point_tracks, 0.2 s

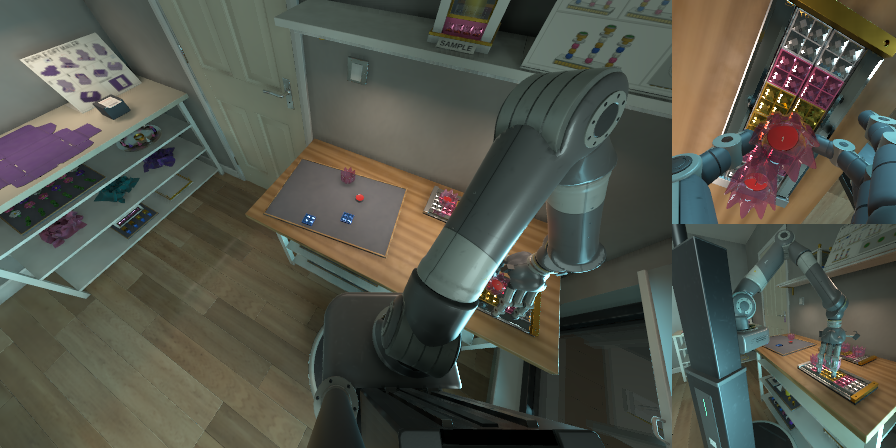R 545 203 753, 0 52 85, -10 85 -52, 59, tips 0 -42 169, 30 94 176, 0 39 169, -30 94 176. Camera 824, 0 -53 -85
0: (522.5, 271.3, 0.651)
1: (494.0, 272.2, 0.774)
2: (500.6, 295.4, 0.733)
3: (0.000, -0.042, 0.169)
4: (0.030, 0.094, 0.176)
5: (0.000, 0.039, 0.169)
6: (-0.030, 0.094, 0.176)

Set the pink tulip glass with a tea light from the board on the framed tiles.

0: (520.8, 272.0, 0.656)
1: (493.4, 274.9, 0.774)
2: (498.5, 293.5, 0.741)
3: (0.000, -0.034, 0.167)
4: (0.030, 0.095, 0.176)
5: (0.000, 0.027, 0.167)
